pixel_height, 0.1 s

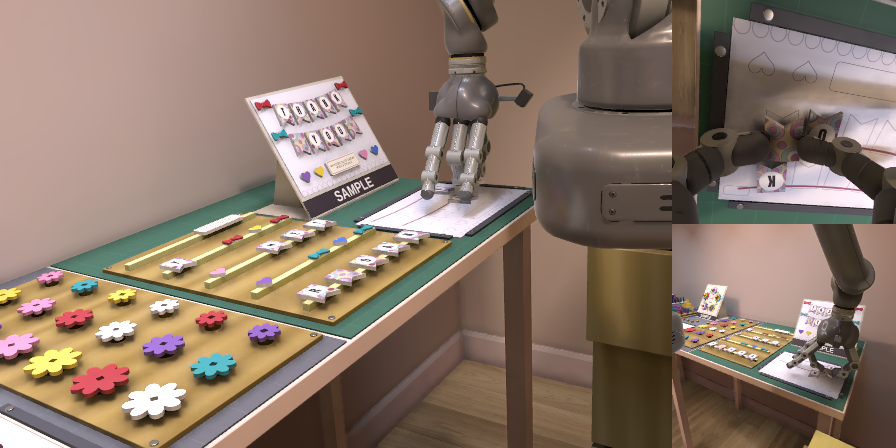R 194 304 1142, -4 100 -9, -46 -10 -88, 21, tips 0 -24 158, 30 114 166, 0 20 160, -30 114 166. Camera 321, -3 30 95, 100 9 0

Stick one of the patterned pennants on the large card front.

R468183013500500500498t500501500i500506495m500499500r500503497
